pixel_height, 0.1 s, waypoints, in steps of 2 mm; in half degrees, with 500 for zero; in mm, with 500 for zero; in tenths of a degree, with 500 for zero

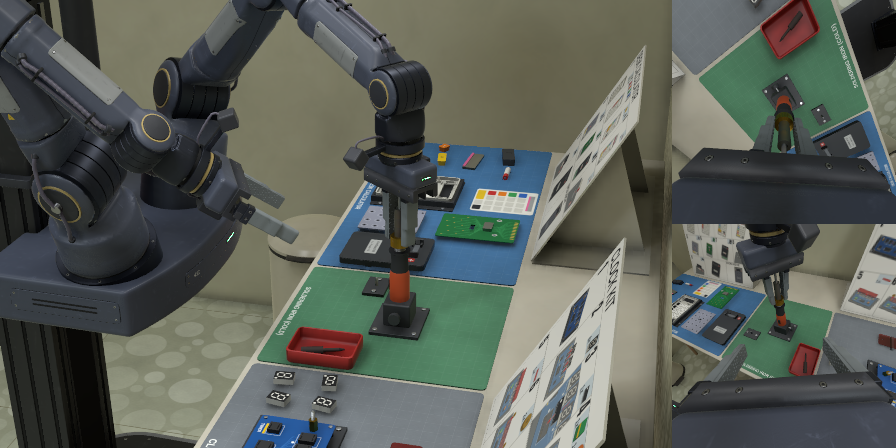R -94 667 1433, 79 59 16, 20 0 -98, 110. L 77 721 1479, 0 100 0, -60 0 80, 26. Base. Camera 1675, -1 43 90, 100 2 0

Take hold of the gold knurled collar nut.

L399233477500581500474 B500499500
